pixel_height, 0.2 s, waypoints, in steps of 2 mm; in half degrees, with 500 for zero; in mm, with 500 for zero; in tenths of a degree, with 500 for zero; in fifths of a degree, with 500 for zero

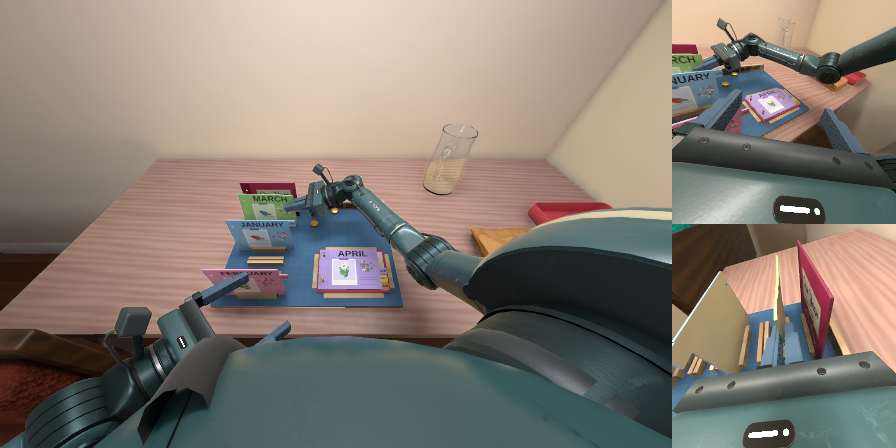R -146 466 518, -94 33 0, 0 0 100, 5. L -122 349 156, 68 20 70, 72 -1 -70, 110. Base. Head -27 46. Camera 1332, 0 72 69, 100 0 0

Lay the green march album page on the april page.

R288205433500500500497 L260302491499499499500 B500500500 E501500
